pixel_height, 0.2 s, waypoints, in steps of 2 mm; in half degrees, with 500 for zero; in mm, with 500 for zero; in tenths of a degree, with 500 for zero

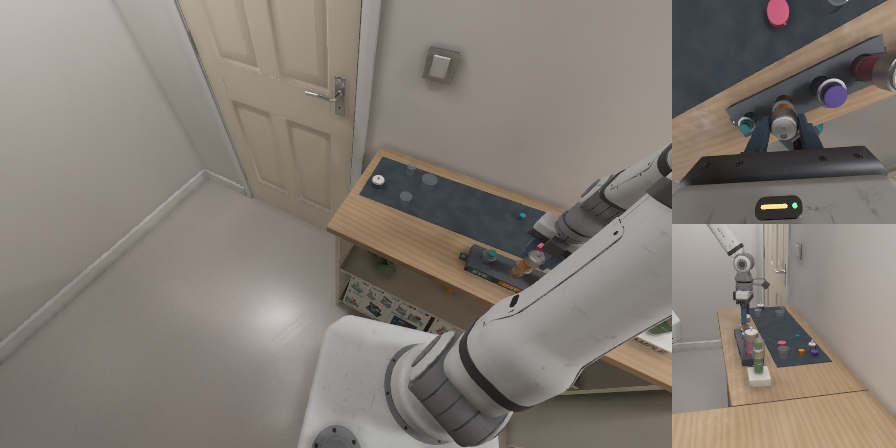R 488 592 302, 0 100 0, 66 0 -75, 38. Base. Camera 1569, 0 83 56, 100 0 0

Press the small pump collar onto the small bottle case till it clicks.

R534257488500500500489 B500500500
